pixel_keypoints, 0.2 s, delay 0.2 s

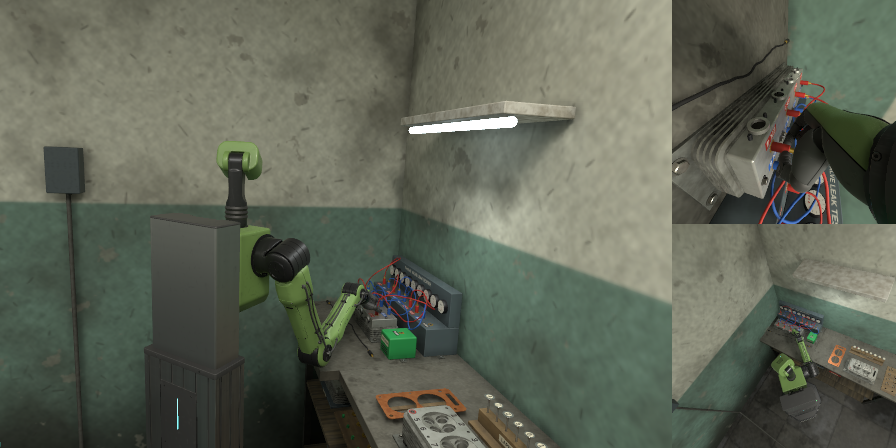R 175 345 1740, 78 54 33, -28 -17 94, 0, tips 16 37 105, 19 58 107, 7 46 62, -10 43 55. Base. Camera 1513, 5 -99 -16

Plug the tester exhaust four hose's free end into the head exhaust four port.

R520606499545630496542625503t500496500i500503500m500500500r500500500 B500500500
